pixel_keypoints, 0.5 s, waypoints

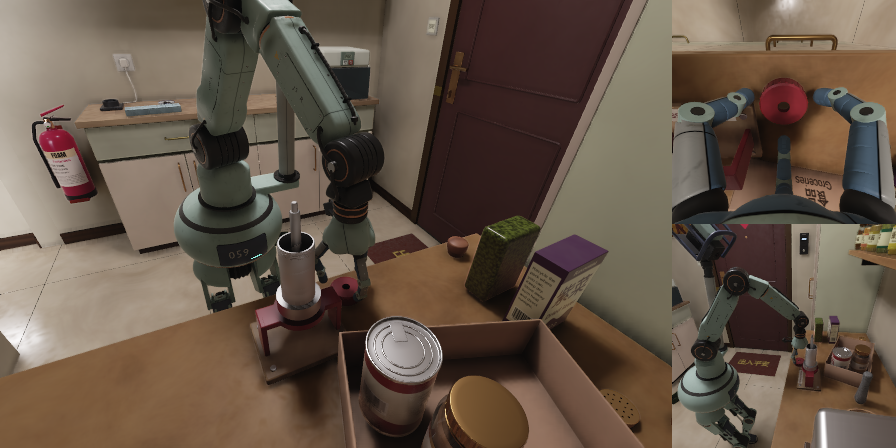R 21 109 623, -2 84 55, 100 7 -6, 75, tips 0 -46 147, 39 23 147, -40 23 146. Camera 474, 3 -84 -55

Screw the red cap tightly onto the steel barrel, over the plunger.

R512522522485590520534596519t500500500i500500500m500500500
